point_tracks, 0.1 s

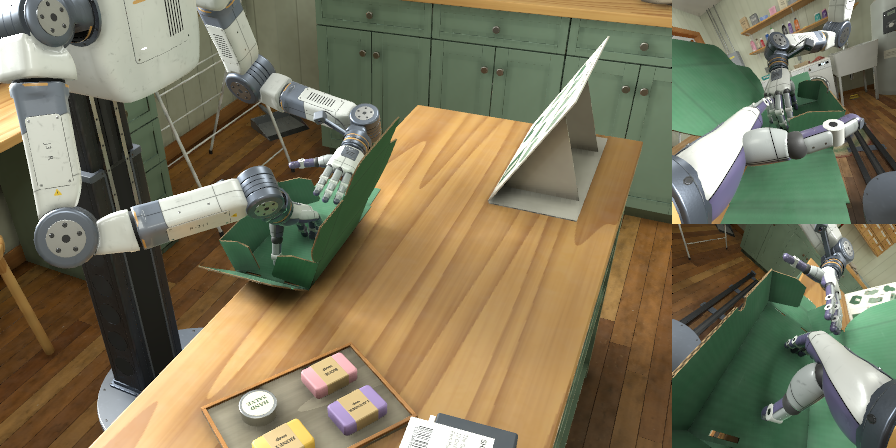R -87 49 1408, 6 83 56, 46 -52 72, 96, tips 15 -9 123, 21 106 124, 4 106 125, -12 107 121, -28 104 102. L -29 -47 1526, -38 92 11, 8 -9 99, 96, tips 111 -13 73, 27 -143 97, 4 -153 102, -18 -145 97, -32 -126 82. Base. Camera 1624, -3 -84 -55
0: (286.2, 196.6, 1.341)
1: (276.8, 263.4, 1.367)
2: (306.1, 232.0, 1.450)
3: (0.015, -0.009, 0.123)
4: (0.021, 0.106, 0.124)
5: (0.004, 0.106, 0.125)
6: (-0.012, 0.107, 0.121)
7: (-0.028, 0.104, 0.102)
10: (342.9, 150.1, 1.512)
11: (324.3, 199.8, 1.584)
12: (318.8, 202.9, 1.469)
13: (0.111, -0.013, 0.073)
14: (0.027, -0.143, 0.097)
15: (0.004, -0.153, 0.102)
16: (-0.018, -0.145, 0.097)
17: (-0.032, -0.126, 0.082)
base: (0.000, 0.000, 0.000)

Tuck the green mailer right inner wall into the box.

0: (286.5, 200.0, 1.345)
1: (277.3, 265.1, 1.372)
2: (303.9, 237.4, 1.449)
3: (0.016, -0.008, 0.123)
5: (0.004, 0.099, 0.127)
7: (-0.028, 0.105, 0.102)
10: (343.2, 150.5, 1.513)
11: (324.4, 200.1, 1.584)
12: (319.1, 203.3, 1.469)
13: (0.111, -0.013, 0.072)
14: (0.027, -0.144, 0.097)
17: (-0.038, -0.115, 0.093)
